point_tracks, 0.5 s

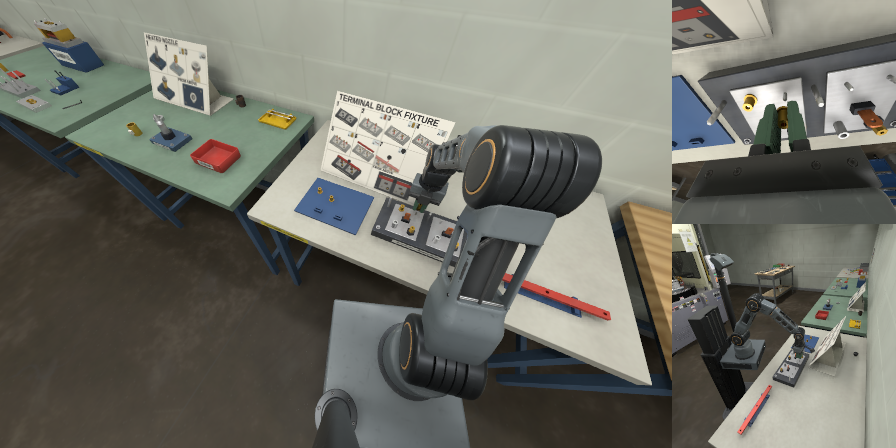R 275 -61 735, 0 56 83, 90 36 -24, 12. Base. Camera 671, 0 -56 -83
0: (432.2, 177.9, 0.636)
1: (414.0, 202.6, 0.739)
2: (423.8, 206.0, 0.732)
base: (0.000, 0.000, 0.000)

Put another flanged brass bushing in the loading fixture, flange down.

0: (430.7, 181.4, 0.649)
1: (415.0, 205.9, 0.751)
2: (420.9, 207.9, 0.746)
